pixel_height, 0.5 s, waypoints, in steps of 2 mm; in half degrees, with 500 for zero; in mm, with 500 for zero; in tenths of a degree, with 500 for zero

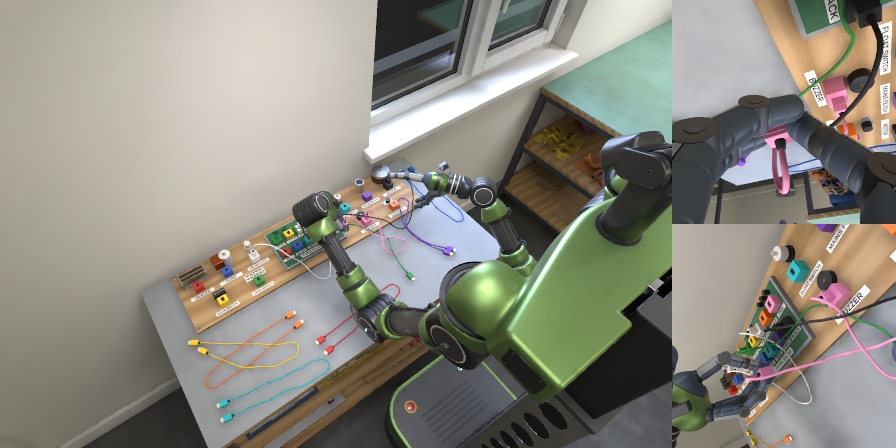R 202 970 873, -70 62 36, 63 77 -10, 126, tips 0 -75 145, 12 74 146, -12 74 146. L 1 1054 809, 42 89 15, -13 -11 99, 0, tips 0 9 145, 12 2 142, -12 -16 147. Base. Camera 1995, -1 79 61, 100 2 0

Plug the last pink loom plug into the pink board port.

R405189512499500500500t500500500i500500500m500499500 L323205466500500500500t500482492i500508495m500527486 B500499500
